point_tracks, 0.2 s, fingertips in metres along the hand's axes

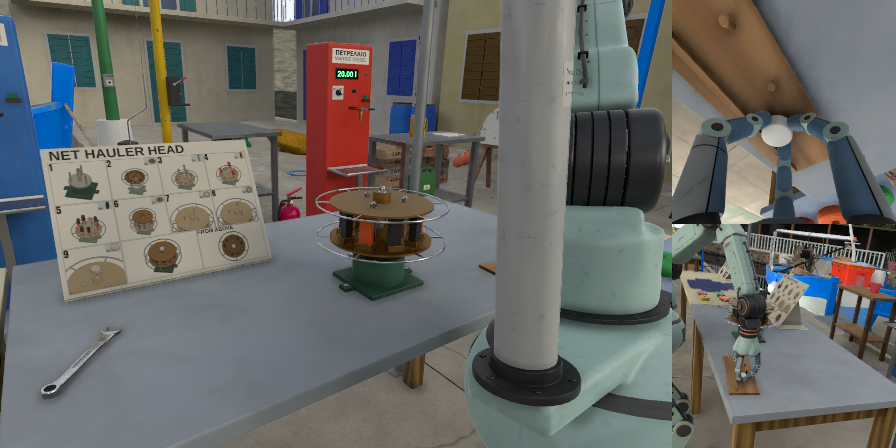R 538 65 1056, -3 95 31, 59 -23 78, 27, tips 0 -25 146, 12 6 145, -23 13 146. Base. Camera 403, 2 -95 -31
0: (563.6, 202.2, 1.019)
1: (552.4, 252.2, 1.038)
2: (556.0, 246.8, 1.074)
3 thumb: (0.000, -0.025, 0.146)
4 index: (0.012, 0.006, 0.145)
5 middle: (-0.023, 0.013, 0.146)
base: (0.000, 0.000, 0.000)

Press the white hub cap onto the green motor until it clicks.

0: (563.6, 202.2, 1.019)
1: (553.0, 251.3, 1.044)
2: (555.5, 247.6, 1.068)
3 thumb: (0.000, -0.009, 0.139)
4 index: (-0.009, -0.005, 0.132)
5 middle: (0.001, -0.001, 0.134)
